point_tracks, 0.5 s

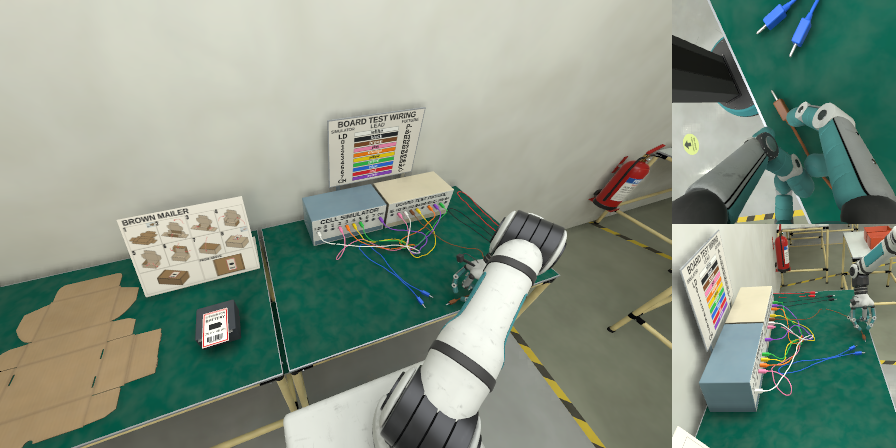R 450 251 958, -46 78 43, 79 12 61, 39, tips 0 28 100, 17 -6 146, 16 22 109, -16 22 108, -18 -5 147. Base. Camera 1732, 0 -73 -68
0: (483.5, 269.3, 0.906)
1: (455.9, 293.0, 0.940)
2: (464.2, 292.4, 0.976)
3: (0.000, 0.028, 0.100)
4: (0.017, -0.006, 0.146)
5: (0.016, 0.022, 0.109)
6: (-0.016, 0.022, 0.108)
7: (-0.018, -0.005, 0.147)
base: (0.000, 0.000, 0.000)

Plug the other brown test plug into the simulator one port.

0: (477.8, 275.7, 0.922)
1: (450.8, 298.6, 0.957)
2: (459.2, 297.9, 0.993)
3: (0.000, 0.029, 0.100)
4: (0.017, -0.006, 0.147)
7: (-0.018, -0.005, 0.146)
